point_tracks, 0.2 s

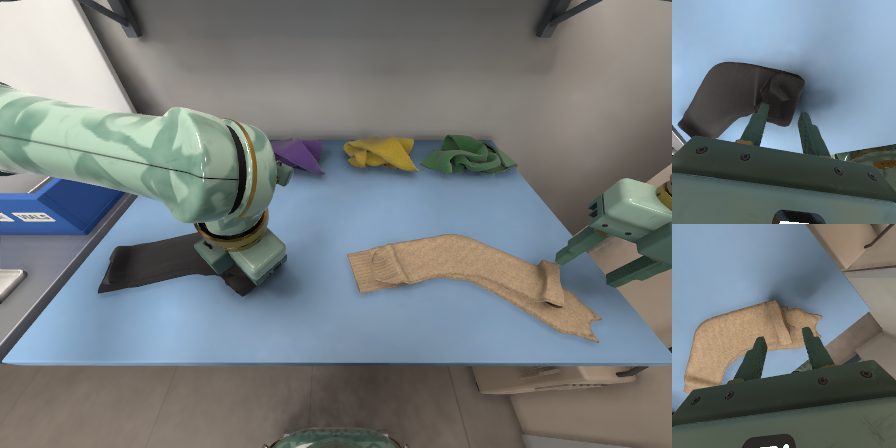R 363 60 319, 0 63 77, 82 44 -37, 50. L -133 62 350, -19 50 85, 74 64 -21, 42. Base. Head 0 50. Camera 1167, 0 -64 -77
0: (694.6, 206.8, 0.226)
1: (560.7, 252.9, 0.331)
2: (621.7, 278.2, 0.306)
10: (236.2, 225.0, 0.249)
11: (263.3, 276.3, 0.344)
12: (236.9, 249.4, 0.356)
base: (0.000, 0.000, 0.000)
head: (-0.001, 0.873)

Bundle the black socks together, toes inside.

0: (694.8, 206.9, 0.226)
1: (560.8, 252.9, 0.331)
2: (621.9, 278.3, 0.306)
10: (241.7, 231.7, 0.260)
11: (263.7, 276.7, 0.357)
12: (242.2, 254.7, 0.367)
